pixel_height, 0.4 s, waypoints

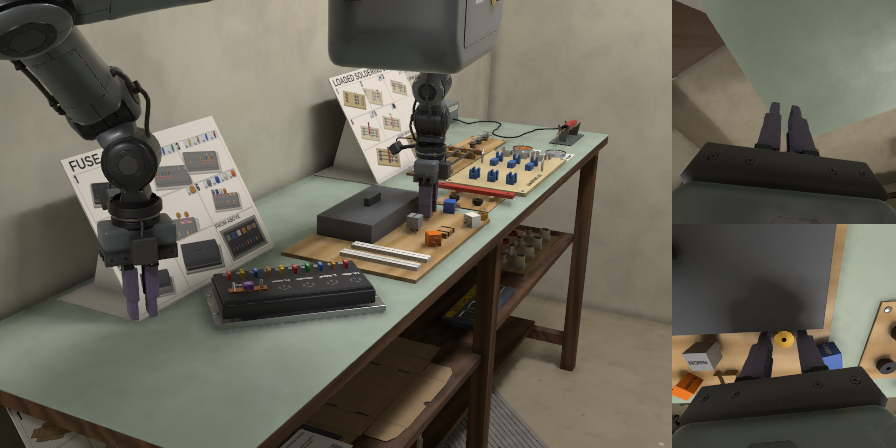R 215 621 1911, 0 100 0, 36 0 93, 34. L -258 497 1091, 0 100 0, 91 0 41, 14. Base. Camera 649, 0 33 95, 100 -1 0

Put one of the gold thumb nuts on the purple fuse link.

R427208029501500500466 B500500500
